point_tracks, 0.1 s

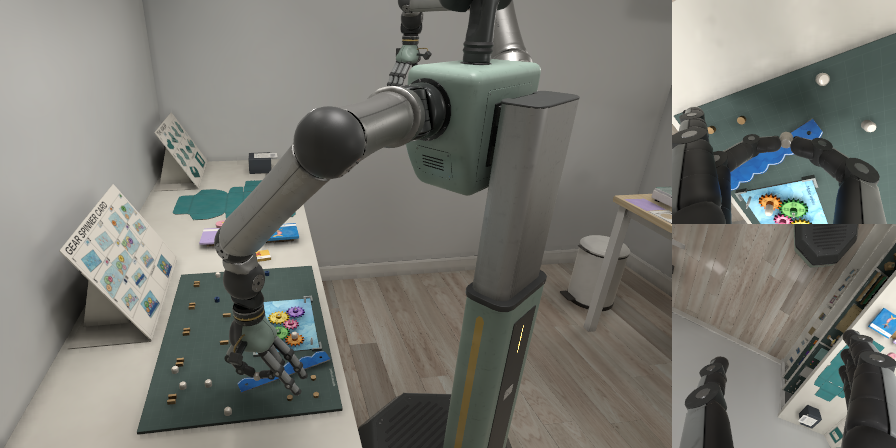R 261 -504 1685, -1 91 42, -72 28 -63, 126, tips 0 -75 145, 23 74 147, 0 74 147, -23 74 147. L -160 315 945, 5 91 40, -96 -6 26, 9, tips 0 16 129, 23 -91 138, 0 -10 131, -23 -89 139. Base. Camera 744, 1 -91 -42
0: (408.5, 51.3, 1.634)
1: (418.1, 84.2, 1.731)
2: (393.2, 88.0, 1.639)
3: (0.000, -0.075, 0.145)
4: (0.023, 0.074, 0.147)
5: (0.000, 0.074, 0.147)
6: (-0.023, 0.074, 0.147)
10: (250.5, 327.6, 0.897)
11: (251.1, 374.4, 0.949)
12: (263.9, 376.5, 0.942)
13: (0.000, 0.016, 0.129)
14: (0.023, -0.091, 0.138)
15: (0.000, -0.010, 0.131)
16: (-0.023, -0.089, 0.139)
base: (0.000, 0.000, 0.000)

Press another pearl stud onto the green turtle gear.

0: (408.5, 51.4, 1.635)
1: (418.1, 84.3, 1.731)
2: (393.2, 88.1, 1.640)
10: (256.6, 309.0, 0.939)
11: (258.9, 355.1, 0.990)
12: (267.8, 355.6, 0.987)
13: (0.000, 0.003, 0.121)
14: (0.023, -0.088, 0.141)
15: (0.000, 0.008, 0.119)
16: (-0.023, -0.083, 0.143)
